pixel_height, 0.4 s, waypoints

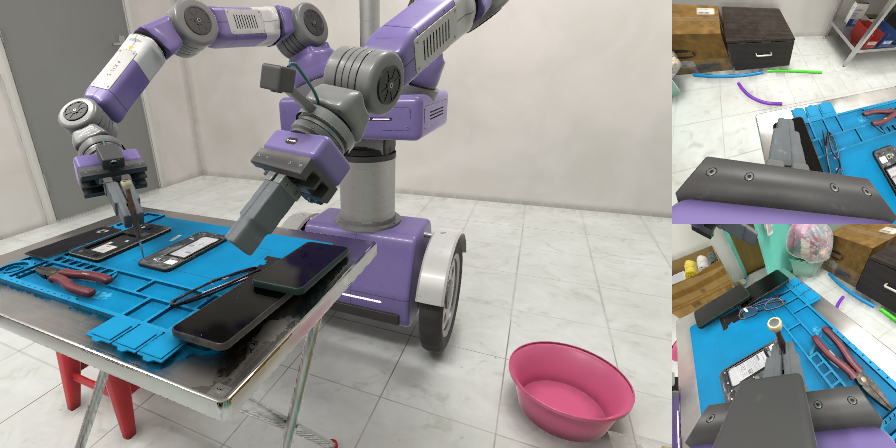R -321 191 578, 53 55 -64, -77 0 -63, 7. L -99 151 373, -58 64 -50, -65 0 76, 0. Camera 272, -1 35 94, 100 4 0

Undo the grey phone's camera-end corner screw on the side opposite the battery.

R132214082499527500493 L243237121499500501501
